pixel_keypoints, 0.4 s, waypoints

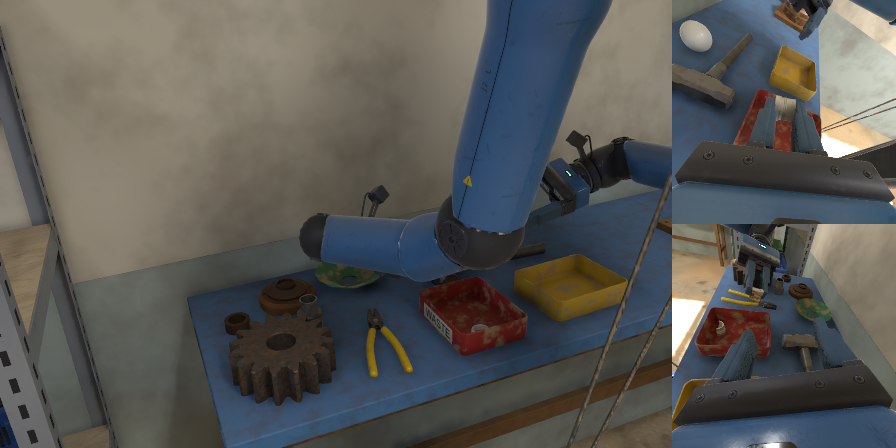R 333 -33 1079, -92 40 -3, -31 -67 67, 73. L 179 58 1012, 90 16 41, 41 8 -91, 23. Base. Camera 595, -7 -91 -40

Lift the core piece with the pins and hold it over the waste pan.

R725487493685521458656494473 L584548530647532526641525504 B500500500
